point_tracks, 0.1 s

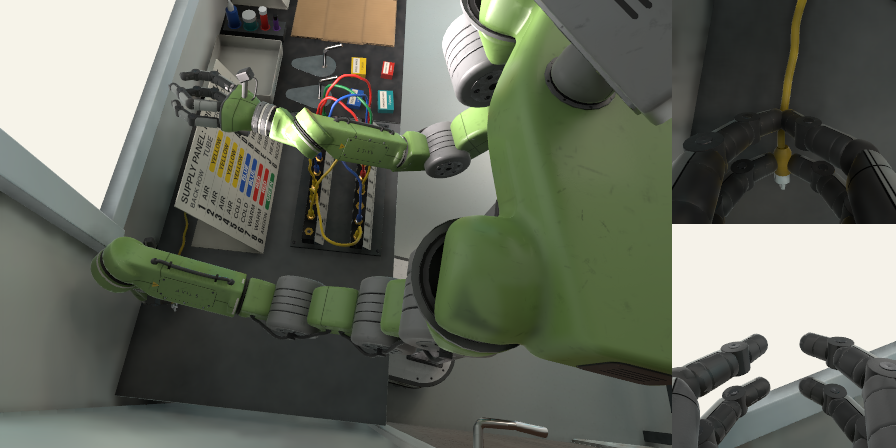R -290 -251 769, -95 -32 1, 25 -73 63, 22, tips 18 -19 147, 18 19 146, -18 19 146, -18 -19 147. L -372 154 928, -4 34 94, 98 -16 10, 0, tips 18 3 147, 18 -7 147, -18 -12 146, -18 10 146. Base. Camera 1776, 3 -39 -92
0: (241.9, 110.5, 0.769)
1: (176.4, 96.1, 0.756)
2: (187.4, 84.4, 0.783)
3: (0.018, -0.019, 0.147)
4: (0.018, 0.019, 0.146)
5: (-0.018, 0.019, 0.146)
6: (-0.018, -0.019, 0.147)
10: (151.7, 279.7, 0.815)
11: (176.4, 289.9, 0.929)
12: (167.4, 291.4, 0.927)
13: (0.018, 0.003, 0.147)
14: (0.018, -0.007, 0.147)
15: (-0.018, -0.012, 0.146)
16: (-0.018, 0.010, 0.146)
base: (0.000, 0.000, 0.000)

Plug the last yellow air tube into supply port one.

0: (241.5, 111.1, 0.769)
1: (175.9, 96.8, 0.756)
2: (187.1, 84.9, 0.783)
3: (0.018, -0.020, 0.147)
10: (151.6, 281.4, 0.811)
11: (175.1, 293.5, 0.923)
12: (166.0, 294.9, 0.921)
13: (0.018, -0.033, 0.119)
14: (0.018, 0.040, 0.106)
15: (-0.018, 0.035, 0.109)
16: (-0.018, -0.034, 0.110)
